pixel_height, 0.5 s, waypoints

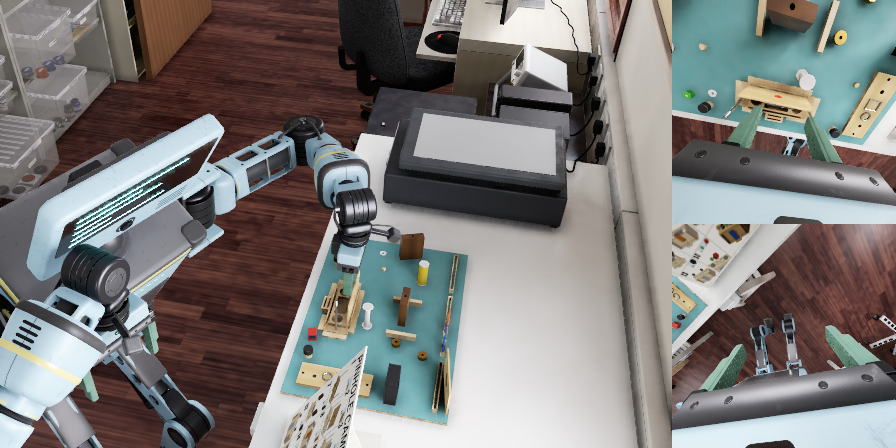R -326 924 732, 0 100 0, -62 0 -79, 110. L 49 1134 1151, -2 100 1, -22 0 -98, 60. Base. Camera 1257, 1 65 76, 100 -1 0

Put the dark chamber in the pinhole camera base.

R121367333 L377321139499500498508
